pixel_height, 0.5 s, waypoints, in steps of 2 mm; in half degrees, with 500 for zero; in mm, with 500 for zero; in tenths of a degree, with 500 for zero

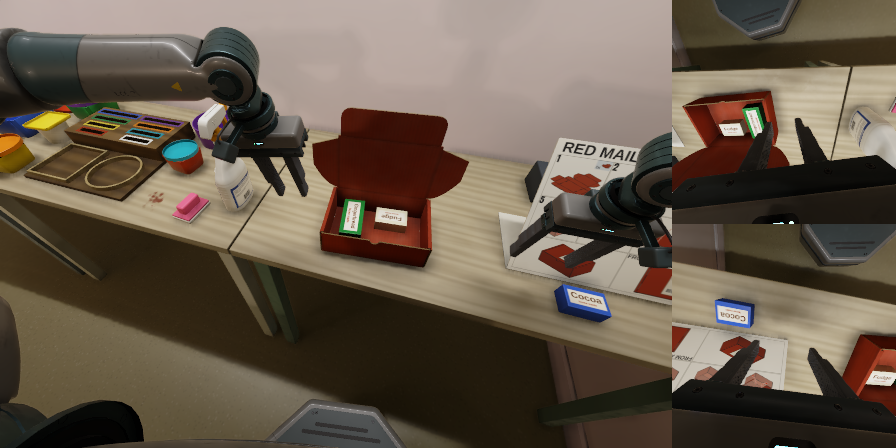R 410 454 306, 5 98 20, -97 -1 26, 90. L -93 388 428, 17 97 18, -97 14 18, 41. Base. Camera 1351, 0 76 65, 100 0 0

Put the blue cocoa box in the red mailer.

R598290425500504499503 L291188481500500500500
